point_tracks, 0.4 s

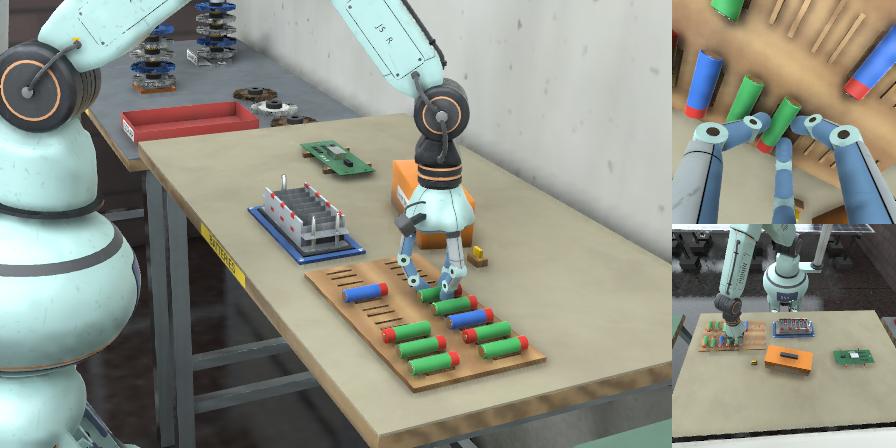R 142 86 1354, 1 94 33, -41 -30 86, 22, tips 0 -24 147, 14 8 147, -14 8 147. Base. Camera 629, 2 -92 -39
0: (438.1, 202.8, 1.314)
1: (443.9, 289.6, 1.336)
2: (428.7, 279.1, 1.372)
3: (0.000, -0.024, 0.147)
4: (0.014, 0.008, 0.147)
5: (-0.014, 0.008, 0.147)
base: (0.000, 0.000, 0.000)

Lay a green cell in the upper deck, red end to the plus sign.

0: (438.0, 202.9, 1.315)
1: (440.0, 287.1, 1.345)
2: (432.1, 281.6, 1.364)
3: (0.000, -0.021, 0.147)
4: (0.007, 0.004, 0.146)
5: (-0.009, 0.005, 0.147)
